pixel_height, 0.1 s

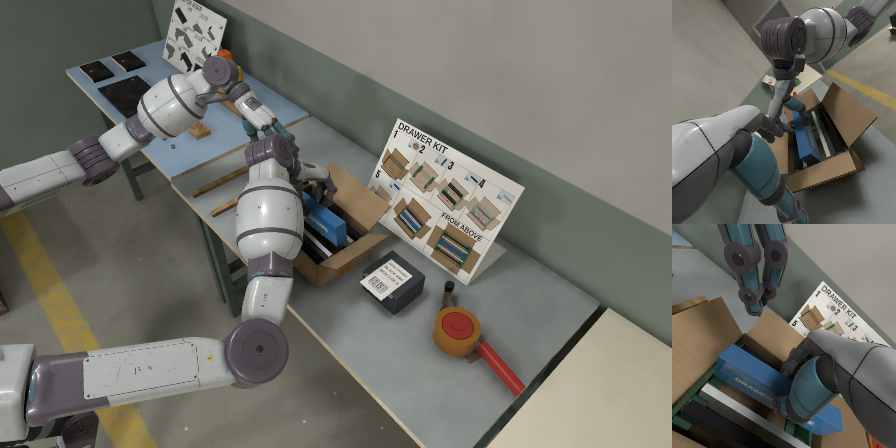R -66 860 925, 6 99 -9, 77 1 64, 29, tips 22 33 153, 30 81 155, 6 82 154. L -183 785 1069, 26 96 -8, -74 25 63, 119, tips 21 14 152, 30 -130 153, 6 -130 154. Base. Camera 1009, 0 71 70, 100 0 0

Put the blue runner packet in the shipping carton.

R312207147499499498485t502520495i500487496m500494498 L272151224t500499500i500500500m500500500 B500500500
